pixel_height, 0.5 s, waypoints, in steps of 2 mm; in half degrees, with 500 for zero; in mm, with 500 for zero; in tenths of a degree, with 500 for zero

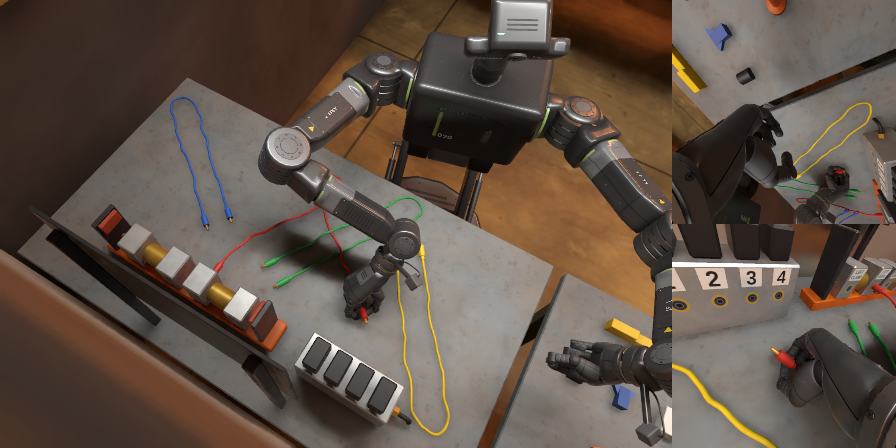R 90 1097 299, 12 91 -41, -96 0 -28, 0, tips 17 42 105, 19 52 107, 6 45 63, -10 42 56, -22 42 51. L 413 921 170, -83 45 33, -47 -88 3, 15, tips 17 -26 107, 17 -68 108, 6 -43 74, -10 -40 66, -22 -39 60. Base. Camera 1943, 2 90 44, 100 -2 0

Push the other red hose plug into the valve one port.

R363316422500501500545t496462504i494538503m500498512r500499507l501497508 L544359511500500500501t500501499i500500500m500500501r500500500l500500500 B500500500
